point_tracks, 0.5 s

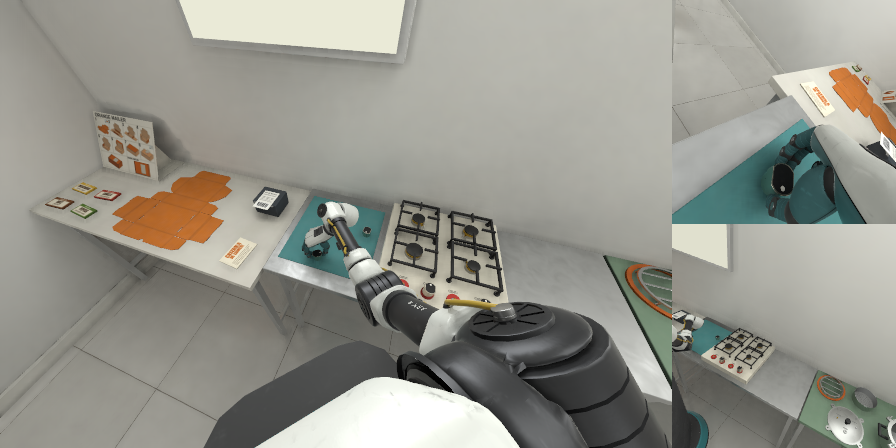R -73 115 868, 0 65 76, -100 5 -4, 31, tips 15 23 124, 24 69 125, 7 68 125, -10 40 63, -21 39 57. Base. Head -26 49. Camera 760, 0 -66 -75
0: (313.8, 233.6, 0.777)
1: (322.7, 252.4, 0.869)
2: (309.4, 253.2, 0.866)
3: (0.015, 0.023, 0.124)
4: (0.024, 0.069, 0.125)
5: (0.007, 0.068, 0.125)
6: (-0.010, 0.040, 0.063)
7: (-0.021, 0.039, 0.057)
base: (0.000, 0.000, 0.000)
head: (-0.451, 0.851)

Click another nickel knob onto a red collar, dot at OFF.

0: (326.7, 233.3, 0.738)
1: (332.4, 252.5, 0.831)
2: (322.8, 254.2, 0.826)
3: (0.017, 0.043, 0.119)
4: (0.022, 0.059, 0.123)
5: (0.006, 0.058, 0.122)
6: (-0.010, 0.040, 0.058)
7: (-0.021, 0.039, 0.053)
